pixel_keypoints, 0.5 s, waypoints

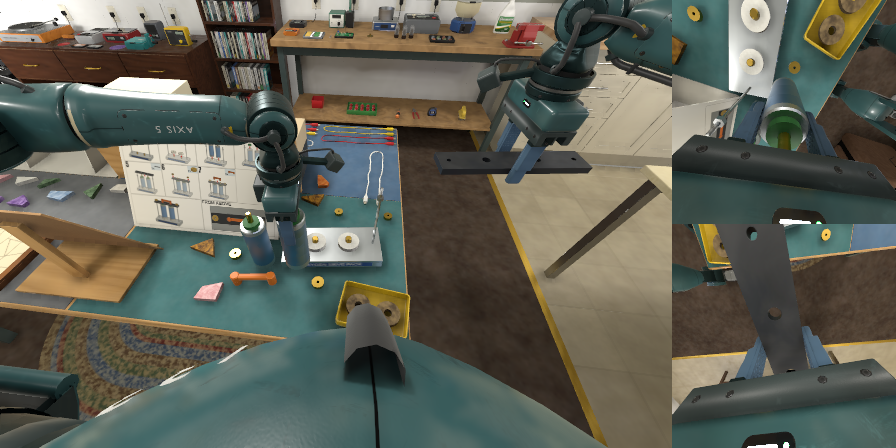R 293 -100 451, 1 66 75, -1 -75 66, 47. L -85 4 502, 0 66 75, 1 75 -66, 53. Base. Head 6 49. Camera 1378, 0 -66 -75

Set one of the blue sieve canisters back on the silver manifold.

R711304498677426508663398491 L507399620506488613506456589 B500500500
